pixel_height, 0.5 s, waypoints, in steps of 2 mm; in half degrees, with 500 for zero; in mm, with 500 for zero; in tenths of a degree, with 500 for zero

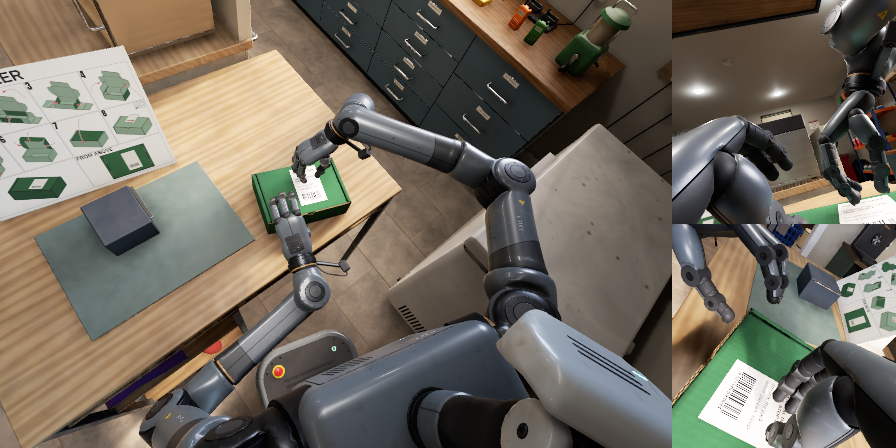R 82 741 485, 9 100 -3, -96 8 -28, 21, tips 17 32 124, 26 70 127, 6 69 128, -14 63 121. L 35 712 365, -10 51 86, 45 79 -42, 48, tips 17 -15 124, 26 -79 125, 6 -79 125, -15 -79 121. Base. Camera 1645, 18 89 41, 98 -20 0

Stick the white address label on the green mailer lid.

R318190451501500496493t500501499i499492498m500494496r500500501 L248196496500500500502t500500500i500499500m500499500r500499500 B500500500
